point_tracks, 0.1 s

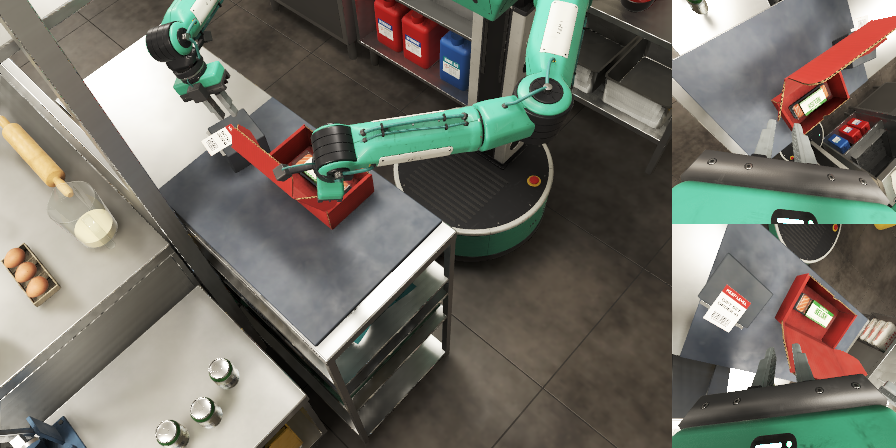R -249 -254 1401, 43 56 71, 90 -16 -41, 25. L -22 -78 1251, -9 23 97, -6 -97 22, 25. Base. Camera 2161, -14 -51 -85
0: (194.0, 72.7, 1.316)
1: (217.3, 113.5, 1.410)
2: (233.5, 108.8, 1.392)
10: (329.0, 165.6, 1.134)
11: (323.7, 173.8, 1.256)
12: (325.0, 195.0, 1.246)
base: (0.000, 0.000, 0.000)

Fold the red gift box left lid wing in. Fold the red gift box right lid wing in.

0: (194.0, 72.8, 1.316)
1: (217.4, 113.6, 1.411)
2: (233.5, 108.9, 1.392)
10: (328.7, 170.5, 1.139)
11: (323.2, 178.6, 1.261)
12: (324.8, 199.7, 1.250)
